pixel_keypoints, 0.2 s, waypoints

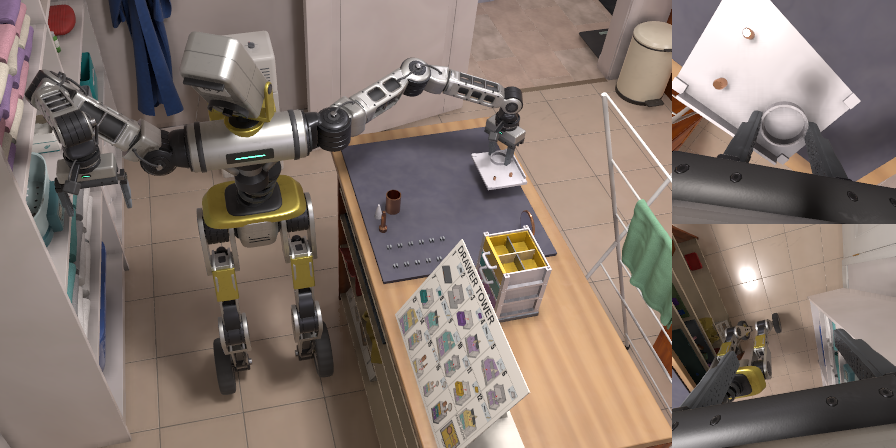R -501 -39 1539, 1 69 73, -98 15 -13, 110. L 493 -204 2189, 1 68 73, -66 -55 52, 50. Base. Camera 1547, -1 -69 -73

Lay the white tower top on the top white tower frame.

R250408500 L674325457660368458675383459 B499500500
